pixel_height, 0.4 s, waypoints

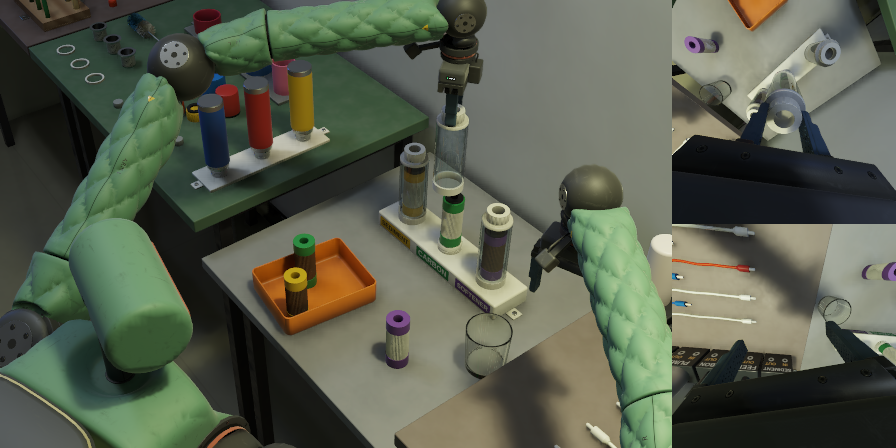R 347 1059 1054, 0 100 0, -81 0 58, 110. L 202 999 1494, -1 100 0, 30 0 95, 42. Camera 1292, -1 65 76, 100 2 0

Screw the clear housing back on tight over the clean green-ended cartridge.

R569297233 L459111287500497499487
